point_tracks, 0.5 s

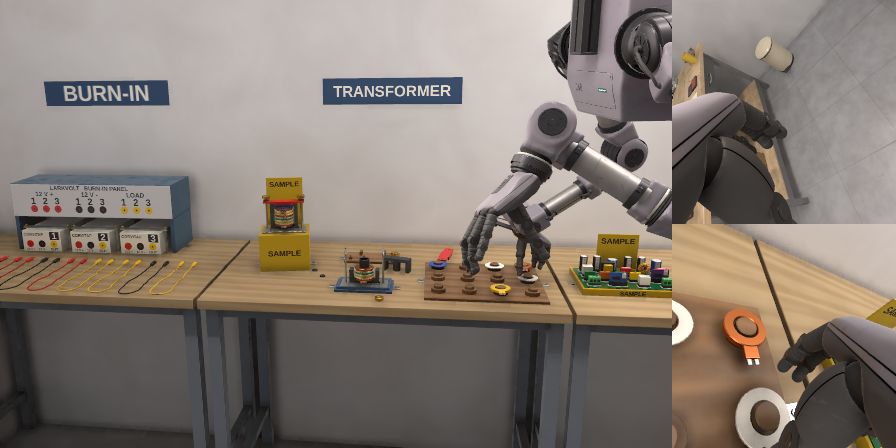R 572 130 1964, 2 97 26, 75 -19 64, 76, tips 14 1 125, 25 92 126, 5 93 126, -11 40 66, -27 37 59. L 276 57 1063, 19 98 -2, 98 -19 0, 96, tips 15 12 123, 26 -105 124, 5 -106 125, -16 -106 122, -40 -102 103. Base. Camera 686, -2 -97 -26
0: (529.9, 227.9, 1.933)
1: (518.3, 270.6, 1.933)
2: (536.4, 263.2, 1.995)
3: (0.014, 0.001, 0.125)
4: (0.025, 0.092, 0.126)
5: (0.005, 0.093, 0.126)
6: (-0.011, 0.040, 0.066)
7: (-0.027, 0.037, 0.059)
10: (492.1, 185.5, 1.066)
11: (541.7, 252.0, 1.064)
12: (470.9, 265.4, 1.063)
13: (0.015, 0.012, 0.123)
14: (0.026, -0.105, 0.124)
15: (0.005, -0.106, 0.125)
16: (-0.016, -0.106, 0.122)
17: (-0.040, -0.102, 0.103)
base: (0.000, 0.000, 0.000)

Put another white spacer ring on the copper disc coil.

0: (529.2, 234.7, 1.937)
1: (518.9, 276.8, 1.941)
2: (534.7, 270.2, 1.995)
3: (0.015, 0.008, 0.125)
4: (0.024, 0.084, 0.126)
5: (0.005, 0.084, 0.126)
6: (-0.011, 0.041, 0.065)
7: (-0.027, 0.037, 0.058)
10: (492.2, 185.5, 1.066)
11: (541.9, 252.0, 1.064)
12: (471.1, 265.4, 1.063)
